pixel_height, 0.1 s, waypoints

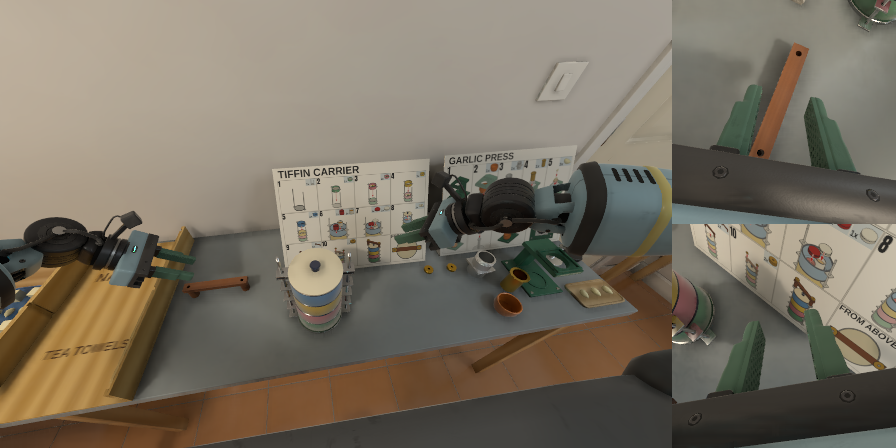R 162 390 360, -58 73 37, 54 0 84, 34. L -350 447 302, 67 70 23, 33 -2 -94, 37. Base. Head -7 45. Camera 569, 0 71 71, 100 0 0

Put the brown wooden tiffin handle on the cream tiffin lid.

R404232178500499500500 L188269112501517500503 B500500500
